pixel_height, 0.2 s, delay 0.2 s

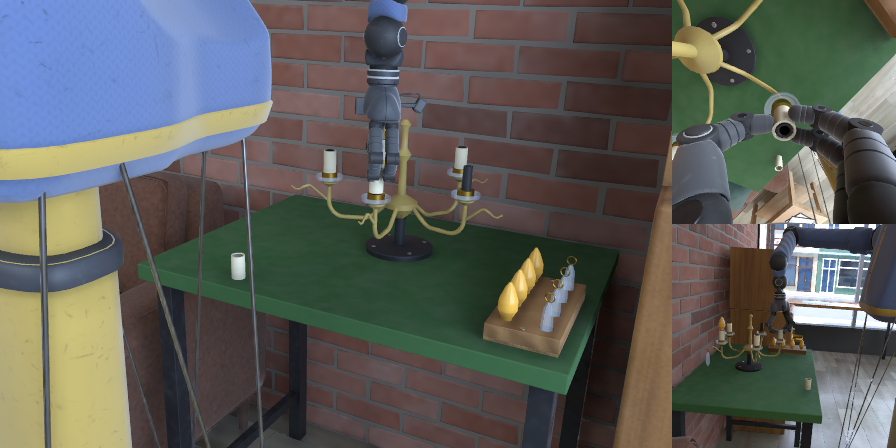R 87 322 1250, -2 100 -6, 8 -6 -99, 16, tips 0 -22 159, 15 14 160, -15 18 160. Base. Camera 520, 1 32 95, 100 -2 0

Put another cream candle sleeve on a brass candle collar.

R377179197500500500485t500501500i500499500m500498499 B500500500
